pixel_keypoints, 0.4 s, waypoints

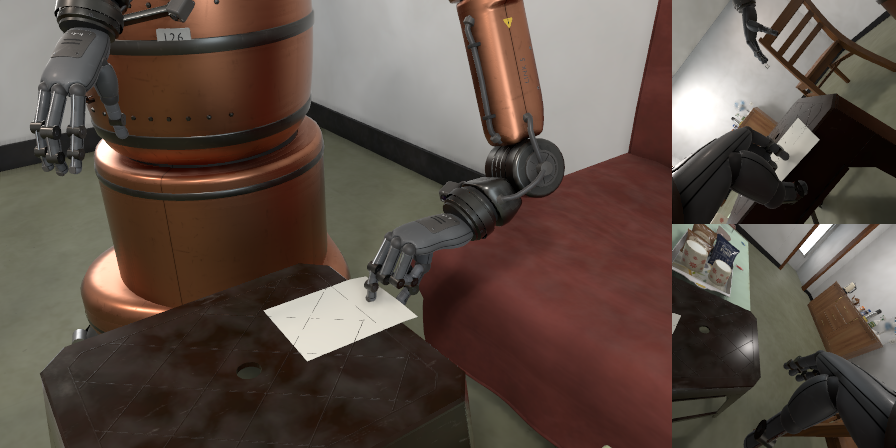R -247 -81 636, 3 89 46, -20 46 -86, 81, tips 13 -10 103, 18 89 104, 3 90 105, -11 90 102. L 61 81 713, -36 90 23, 79 17 58, 20, tips 12 -18 105, 12 -64 106, 5 -36 62, -9 -34 56. Camera 847, -3 -89 -46

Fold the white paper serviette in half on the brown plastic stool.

R235203500 L597467509561607501540601505t500500500i501506499m501500500r500501500
